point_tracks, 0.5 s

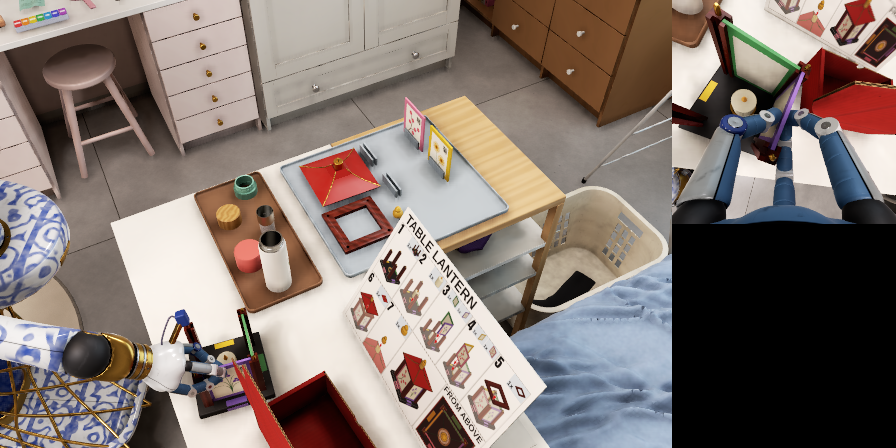R -216 271 1197, 70 26 66, 30 73 -62, 1, tips 0 -11 146, 5 4 146, -6 4 145. Base. Camera 1195, -4 -65 -75
0: (158.3, 363.7, 1.118)
1: (215.4, 367.0, 1.203)
2: (217.6, 376.7, 1.191)
3: (0.000, -0.011, 0.146)
4: (0.005, 0.004, 0.146)
5: (-0.006, 0.004, 0.145)
base: (0.000, 0.000, 0.000)

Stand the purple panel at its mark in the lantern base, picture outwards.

0: (158.8, 364.8, 1.121)
1: (215.3, 366.6, 1.208)
2: (218.2, 379.4, 1.191)
3: (0.000, -0.015, 0.147)
4: (0.007, 0.006, 0.146)
5: (-0.008, 0.006, 0.145)
